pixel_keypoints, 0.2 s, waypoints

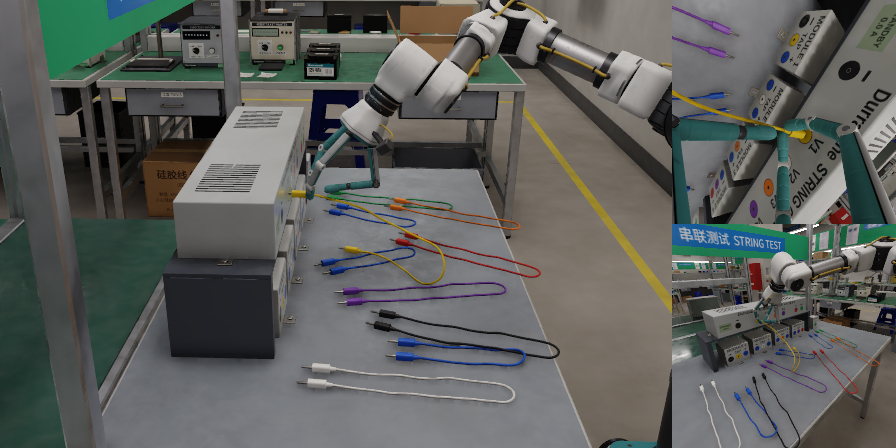R -44 -54 1363, -57 74 34, -82 -54 -20, 9, tips 0 -16 168, 8 3 196, -7 3 196. Base. Camera 1460, 0 -92 -40

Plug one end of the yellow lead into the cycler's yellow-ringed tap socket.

R508377499476456499467448500t500500500i490496496m510496496
